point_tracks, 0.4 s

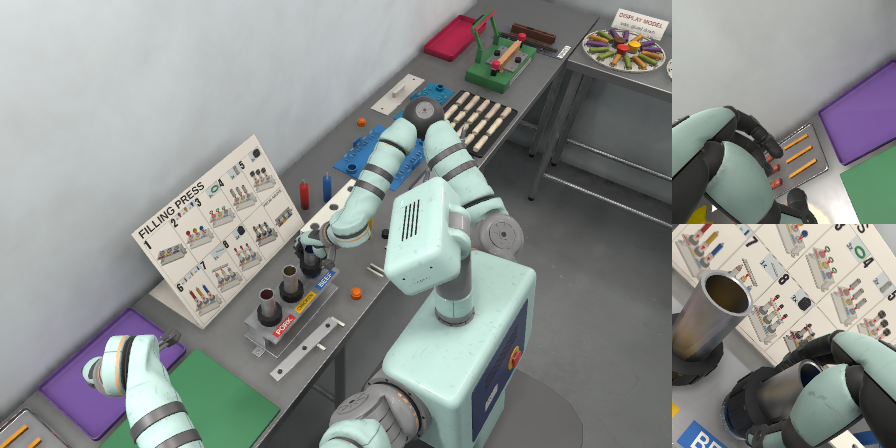R -58 85 1324, -1 65 76, -81 -45 38, 49, tips 13 10 104, 20 72 105, 6 72 105. L -358 270 895, 0 67 75, 94 26 -24, 21, tips 14 -16 90, 14 -62 92, 5 -37 63. Base. Camera 1181, 0 -67 -75
0: (309.9, 225.9, 1.233)
1: (322.4, 265.2, 1.311)
2: (299.6, 251.4, 1.337)
3: (0.013, 0.010, 0.104)
4: (0.020, 0.072, 0.105)
5: (0.006, 0.072, 0.105)
10: (91.1, 352.7, 0.805)
11: (126.1, 392.9, 0.890)
12: (105.1, 384.5, 0.900)
13: (0.014, -0.016, 0.090)
14: (0.014, -0.062, 0.092)
15: (0.005, -0.037, 0.063)
base: (0.000, 0.000, 0.000)

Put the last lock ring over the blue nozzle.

0: (310.4, 229.8, 1.244)
1: (321.1, 265.6, 1.327)
2: (301.0, 257.9, 1.341)
3: (0.013, 0.020, 0.103)
4: (0.020, 0.067, 0.105)
5: (0.006, 0.067, 0.104)
10: (91.2, 352.8, 0.805)
11: (126.1, 393.0, 0.890)
12: (105.2, 384.7, 0.899)
13: (0.014, -0.016, 0.091)
